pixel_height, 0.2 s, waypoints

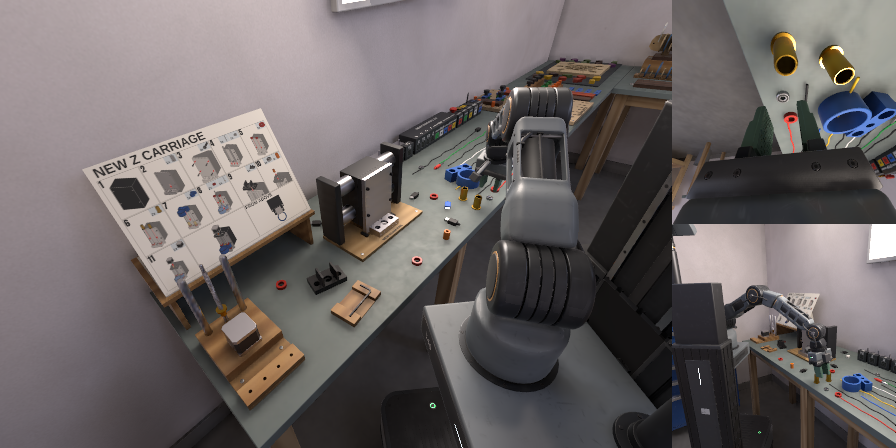R 457 564 901, 11 98 17, -75 -3 66, 32. Base. Camera 637, -5 61 79, 100 8 0

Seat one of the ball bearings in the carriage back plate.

R491186055491488503500 B500500500
